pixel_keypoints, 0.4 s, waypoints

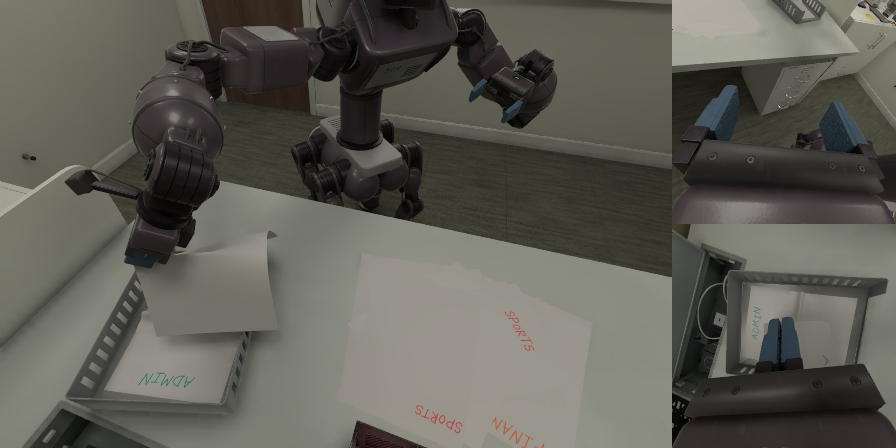R -298 49 519, -58 65 49, -20 -70 69, 2. L 399 -309 875, -76 63 -17, -63 -66 40, 94. Camera 1373, -2 -69 -72

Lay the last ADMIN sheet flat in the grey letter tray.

R281470501260547518268528524 L683282500
